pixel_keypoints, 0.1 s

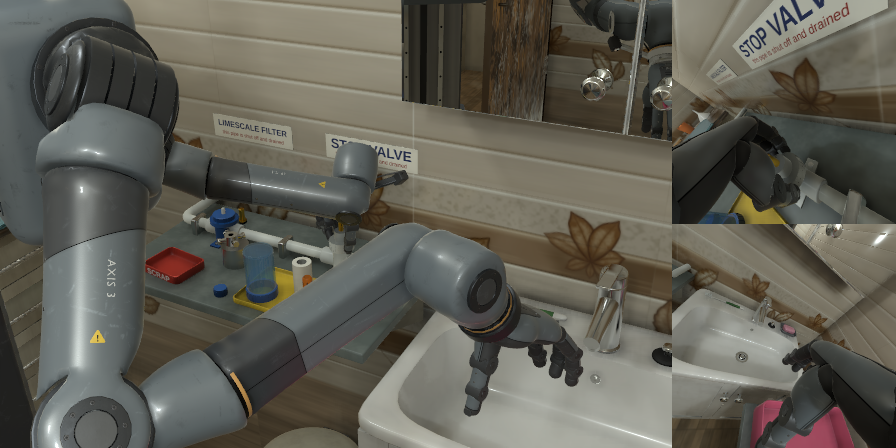R 200 180 912, 4 87 49, 82 -31 48, 96, tips 17 -13 122, 29 106 123, 6 107 125, -18 107 121. L 11 27 1516, 5 87 49, 44 42 -79, 41, tips 15 -18 124, 26 -76 125, 6 -75 125, -14 -43 56. Base. Camera 819, -5 -88 -48

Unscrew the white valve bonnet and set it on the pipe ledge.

R680604501 L502435501509533498500508503t501501500i500499500m500498500r500500500 B500500500
